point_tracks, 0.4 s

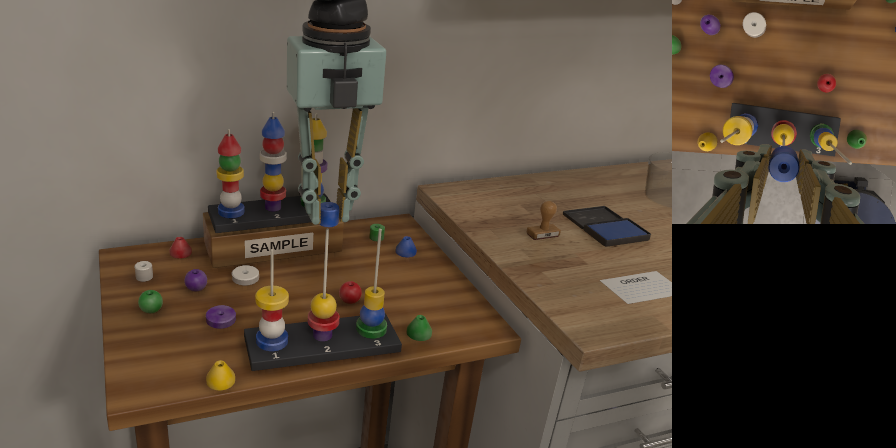R -11 -30 1010, -4 88 47, 97 -8 24, 31. Base. Camera 720, 5 -88 -47
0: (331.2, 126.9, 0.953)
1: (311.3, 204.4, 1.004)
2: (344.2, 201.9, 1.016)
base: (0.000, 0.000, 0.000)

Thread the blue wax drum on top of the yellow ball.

0: (330.9, 133.4, 0.958)
1: (312.7, 210.0, 1.009)
2: (342.0, 207.8, 1.020)
